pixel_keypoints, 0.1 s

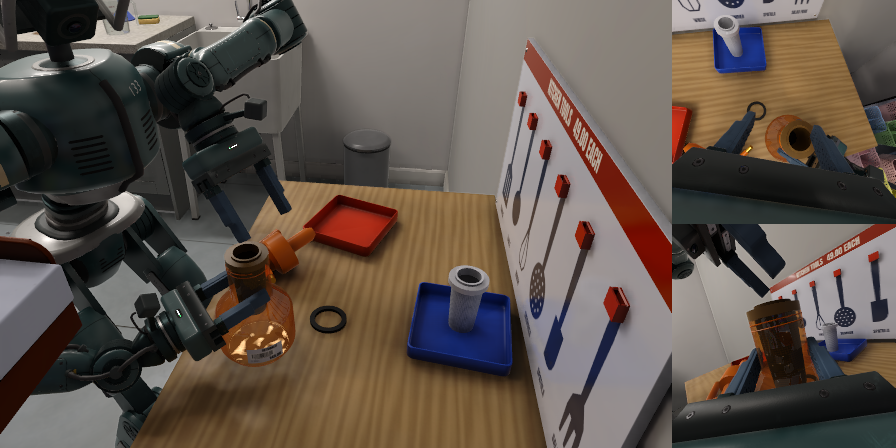R -129 91 734, 81 -49 31, 55 46 -70, 62. L -104 -7 698, 48 86 18, -57 46 -68, 77. Base. Camera 604, -1 -84 -55

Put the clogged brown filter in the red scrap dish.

R341655500406574488422605513 L364385515382516492434472487 B500500500
